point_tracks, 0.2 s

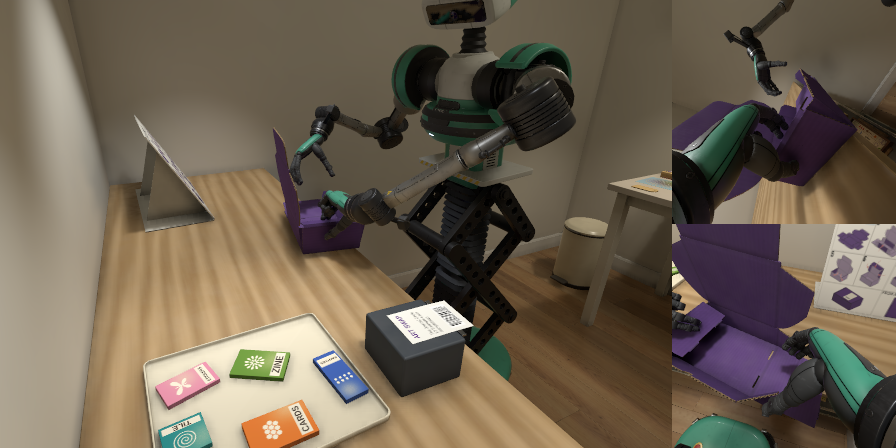R -68 -144 1249, 27 96 -6, -93 24 -29, 89, tips 15 -12 123, 21 93 125, 4 92 125, -12 91 121, -28 98 106. L -20 3 1027, -56 57 60, 8 76 -65, 48, tips 15 -15 125, 23 -82 125, 7 -73 125, -10 -41 65, -22 -39 59. Base. Camera 475, 1 -92 -39
0: (302.7, 139.1, 1.256)
1: (329.4, 172.5, 1.265)
2: (296.1, 179.9, 1.233)
3: (0.015, -0.012, 0.123)
4: (0.021, 0.093, 0.125)
5: (0.004, 0.092, 0.125)
6: (-0.012, 0.091, 0.121)
7: (-0.028, 0.098, 0.106)
10: (354.9, 194.9, 0.955)
11: (327.9, 234.5, 1.005)
12: (326.1, 214.1, 1.049)
13: (0.015, -0.015, 0.125)
14: (0.023, -0.082, 0.125)
15: (0.007, -0.073, 0.125)
16: (-0.010, -0.041, 0.065)
17: (-0.022, -0.039, 0.059)
base: (0.000, 0.000, 0.000)

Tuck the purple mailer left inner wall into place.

0: (309.7, 138.6, 1.210)
1: (333.2, 174.7, 1.233)
2: (305.3, 181.4, 1.210)
3: (0.015, -0.002, 0.124)
4: (0.021, 0.080, 0.125)
5: (0.004, 0.080, 0.125)
6: (-0.012, 0.079, 0.121)
7: (-0.028, 0.093, 0.108)
10: (354.9, 195.0, 0.955)
11: (327.8, 234.3, 1.006)
12: (326.1, 214.6, 1.048)
13: (0.015, -0.016, 0.125)
15: (0.007, -0.072, 0.125)
16: (-0.010, -0.041, 0.064)
17: (-0.021, -0.039, 0.059)
